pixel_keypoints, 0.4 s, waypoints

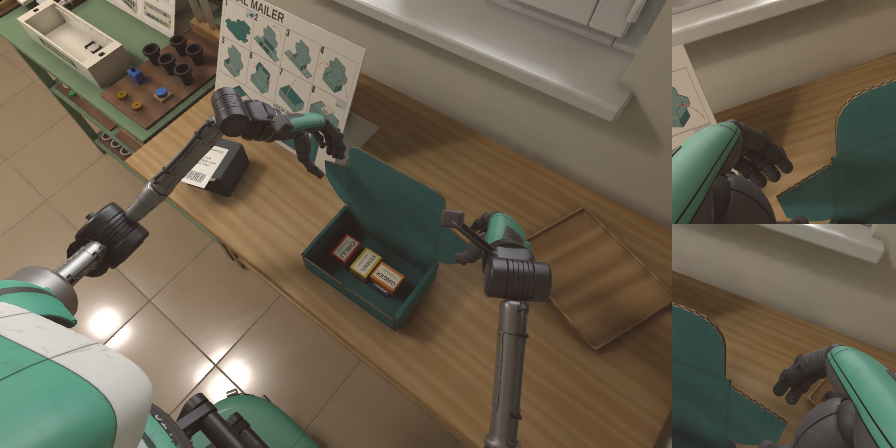R 224 35 765, -24 26 94, 62 -70 35, 41, tips 15 19 124, 24 75 125, 7 75 125, -10 40 66, -21 39 60. L -15 -118 876, 40 67 62, -63 70 -34, 41, tips 15 -19 124, 21 -75 125, 4 -75 125, -12 -76 122, -27 -78 110. Base. Camera 870, -9 -50 -86

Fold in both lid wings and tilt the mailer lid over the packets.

R670505513618552511638510513t500500500i500500500m500500500r500500499l500500500 L465338508482430506504396508t500500500i500500500r500500500l500500500 B500500500
